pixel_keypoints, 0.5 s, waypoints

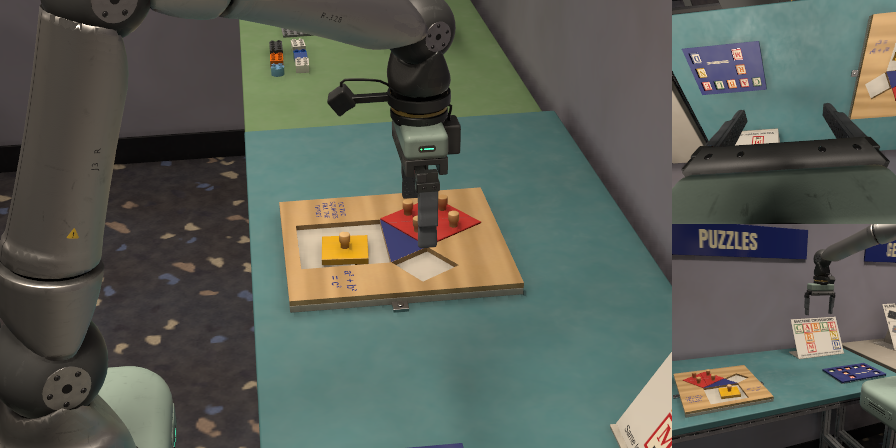R 96 -15 1303, 3 87 49, -9 -48 87, 110. Base. Camera 913, -3 -87 -48

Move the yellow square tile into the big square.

R581338502590520502573442502 B500607500
